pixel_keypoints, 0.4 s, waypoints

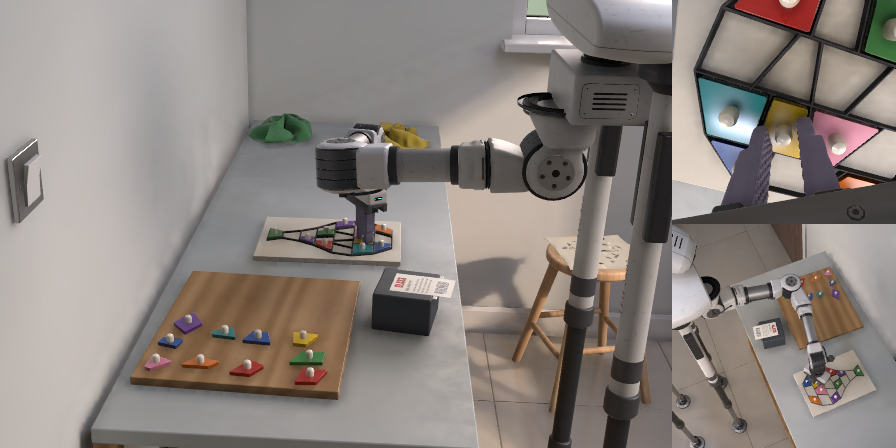R 64 25 2094, -1 93 38, -45 -34 82, 21. Base. Camera 851, 2 -92 -38

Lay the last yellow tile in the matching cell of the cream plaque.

R529425494532506494523497494 B500500500
